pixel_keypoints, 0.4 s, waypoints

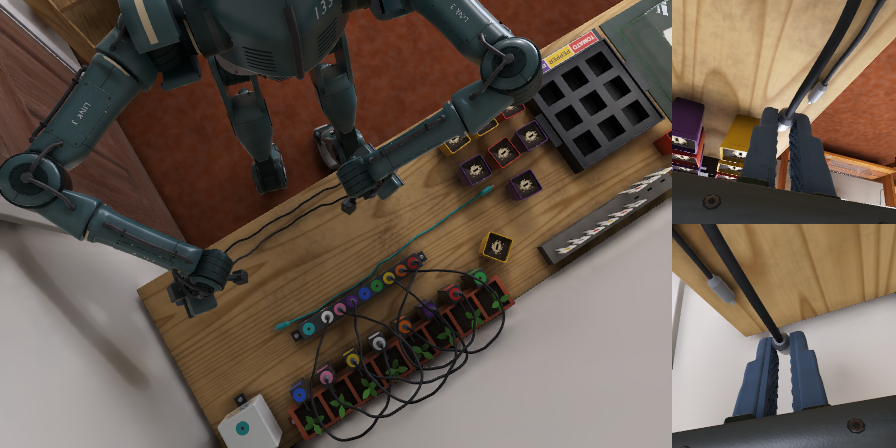R -328 154 929, -54 35 77, 40 91 -13, 11. L 120 -126 981, 39 -20 90, -63 -77 10, 11. Base. Camera 1040, 2 -15 -99

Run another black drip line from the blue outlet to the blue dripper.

R348640376354632415355647416 L559421386552431412560440413
